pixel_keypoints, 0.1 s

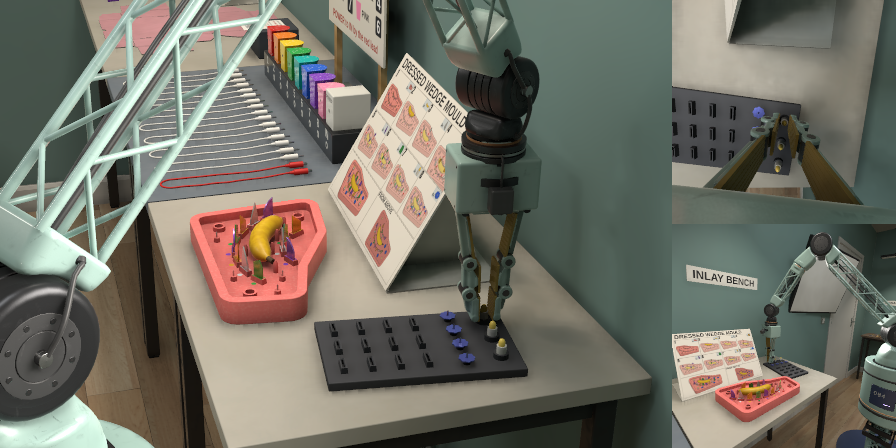R 219 116 1657, 0 91 42, 99 -6 12, 18. Base. Camera 1653, 0 -91 -42

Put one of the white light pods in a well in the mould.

R650506500639615501652614499 B500500500
